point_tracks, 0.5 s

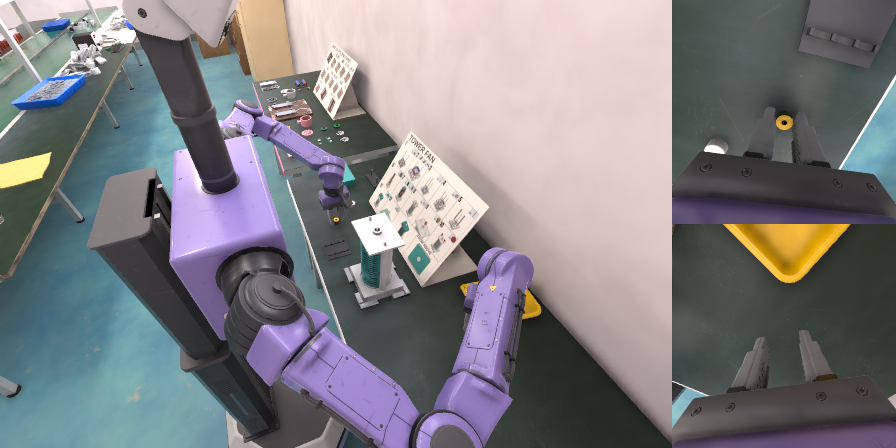R 328 238 747, 7 72 69, 90 26 -36, 39. L 1 -19 1159, 6 72 69, -94 27 -20, 24. Base. Camera 812, -7 -72 -69
0: (491.5, 297.2, 0.664)
1: (464.3, 321.9, 0.757)
2: (491.5, 331.5, 0.736)
10: (332.9, 191.0, 1.076)
11: (329.3, 219.3, 1.154)
12: (341.0, 216.0, 1.163)
base: (0.000, 0.000, 0.000)

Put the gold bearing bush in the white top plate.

10: (333.9, 185.9, 1.047)
11: (333.4, 214.4, 1.127)
12: (338.8, 212.7, 1.132)
